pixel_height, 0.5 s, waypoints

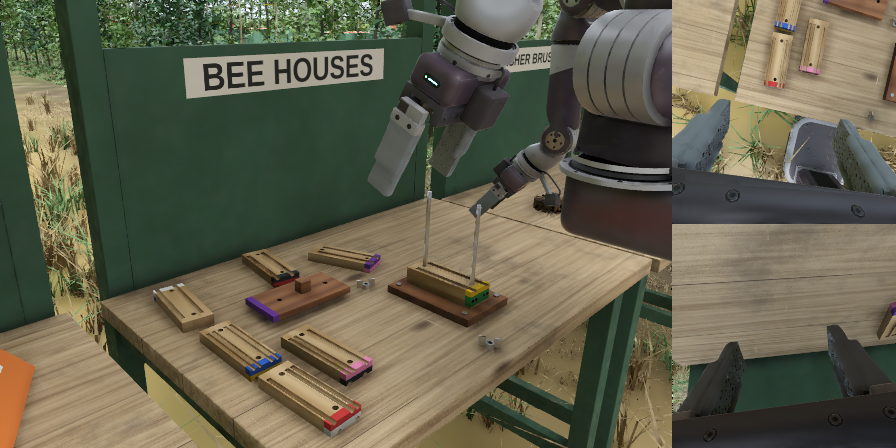R 335 401 1219, -52 77 37, -59 -1 -81, 76. L 83 150 578, -32 90 30, 69 1 72, 94. Base. Camera 514, 0 34 94, 100 0 0

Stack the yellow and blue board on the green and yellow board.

R482217085500500500500 L413197334499502500500 B500500500
